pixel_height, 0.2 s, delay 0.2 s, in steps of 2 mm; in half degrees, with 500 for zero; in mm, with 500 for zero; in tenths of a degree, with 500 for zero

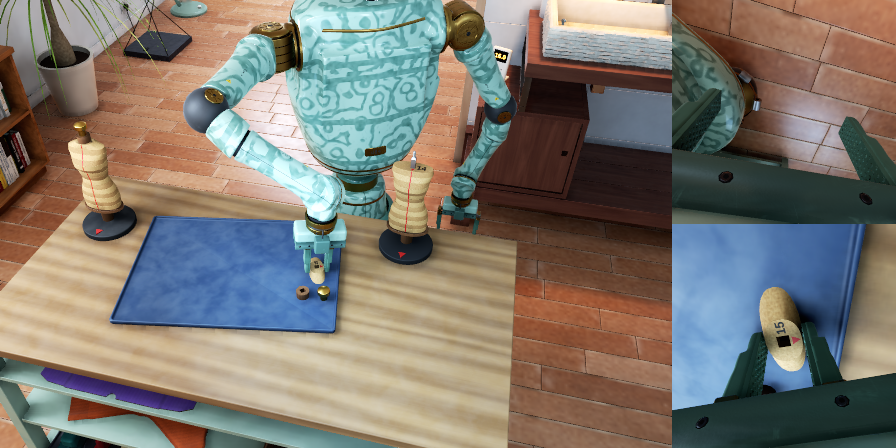R -44 1001 1025, -8 100 -2, 98 8 16, 34. L 411 1400 1615, 0 100 0, 98 0 -21, 110. Base. Camera 1862, 0 65 76, 100 0 0

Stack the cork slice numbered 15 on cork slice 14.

R316259440500503500493 B500500500
